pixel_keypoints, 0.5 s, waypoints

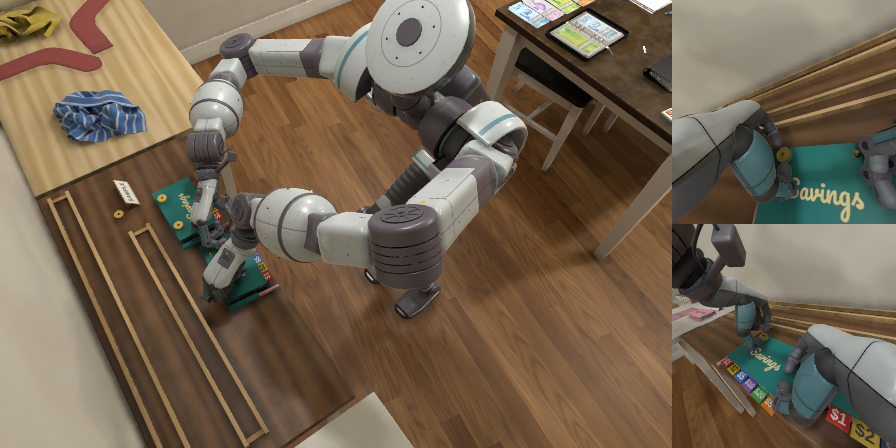R -285 42 1401, 51 75 43, -58 67 -46, 6, tips 27 40 132, 26 77 134, 9 54 91. L -273 161 1315, -3 54 84, 56 -68 46, 18, tips 24 -31 133, 25 -85 136, 9 -54 92. Camera 1218, 1 -55 -83

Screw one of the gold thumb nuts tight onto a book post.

R367474504398518505390530502t498499501i500501501m500500500 L384556504388581504396601502t500500500i500500500m500500500
